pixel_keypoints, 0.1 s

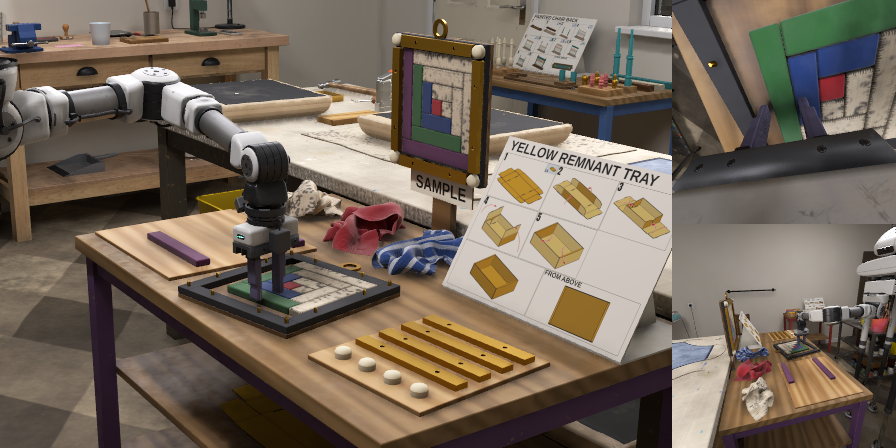R -119 112 1790, 0 96 29, 70 -20 69, 40. Base. Camera 642, 0 -96 -28

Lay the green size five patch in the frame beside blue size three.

R429496500417603499444588501
